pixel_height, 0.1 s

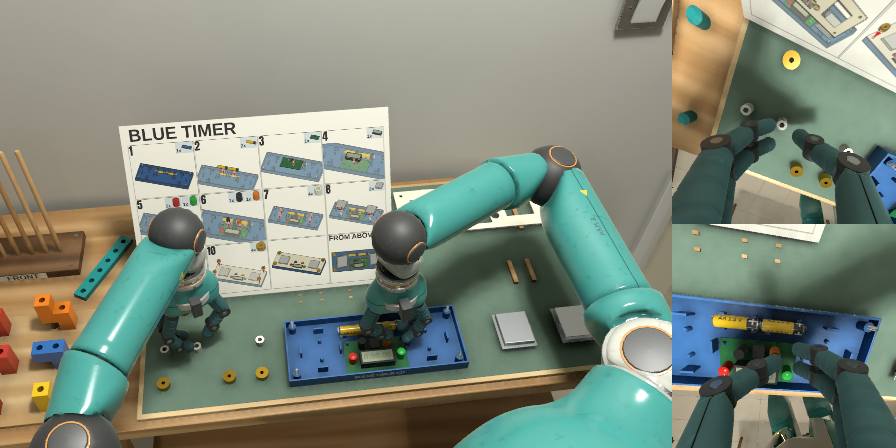R 98 935 613, 4 100 3, 96 -5 29, 10, tips 0 -10 142, 12 17 146, -12 17 147. L -210 932 605, -3 100 -1, 88 3 47, 17, tips 0 18 146, 12 -17 147, -12 -17 147. Base. Camera 985, 1 74 67, 100 -1 0

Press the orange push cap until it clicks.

R394336035500500497528t500471508i500502500m500502500 L195333052500500500499t500501500i500500500m500499500 B500500500
